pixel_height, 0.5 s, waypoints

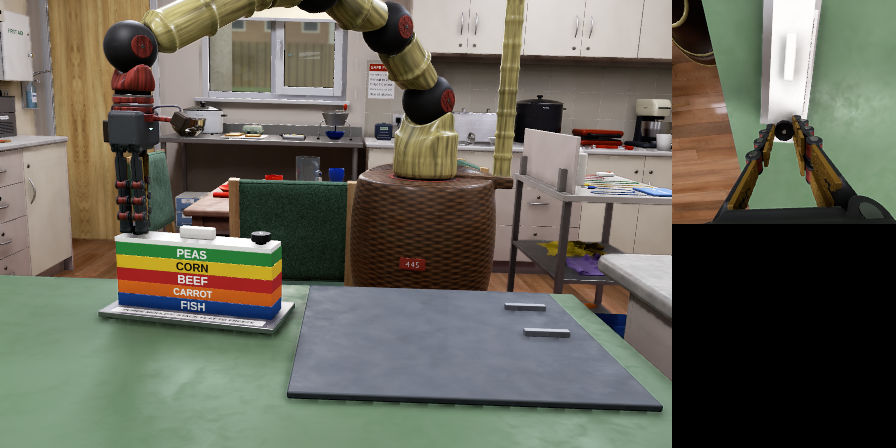R -326 205 1001, 1 100 0, -8 0 -100, 28. Base. Camera 363, 1 20 98, 100 -3 0

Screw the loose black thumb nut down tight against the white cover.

R136218158499635500490 B500501500
